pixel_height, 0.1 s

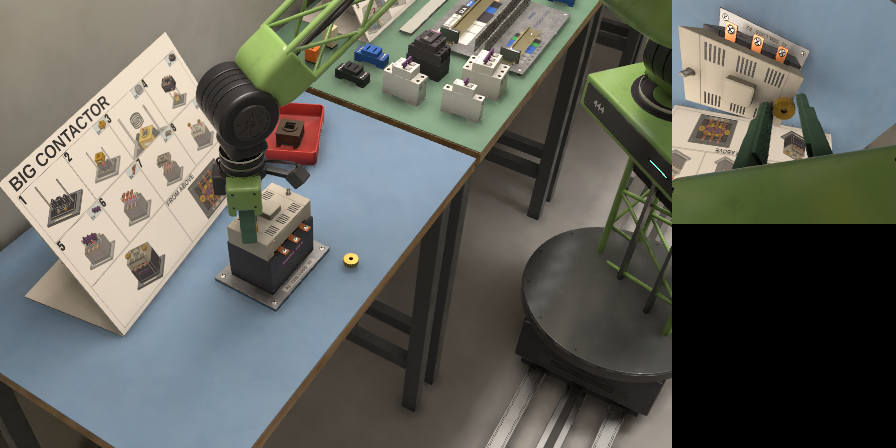R -126 898 865, 0 100 0, 8 0 -100, 32. Base. Camera 1024, 1 71 70, 100 -1 0

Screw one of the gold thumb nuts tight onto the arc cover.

R249231127500539500484 B500500500
